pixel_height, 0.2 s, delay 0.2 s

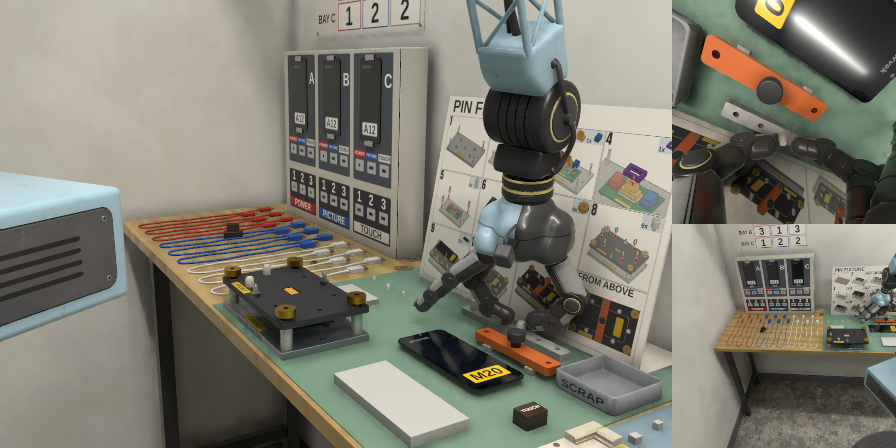R 239 327 807, 6 98 16, -84 -4 54, 14, tips 0 -19 158, 30 124 157, 0 18 160, -30 124 157. Base. Camera 350, 0 23 97, 100 0 0

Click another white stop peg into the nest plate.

R519323021500500500498t500502500i500499500m500498500r500499500 B500500500
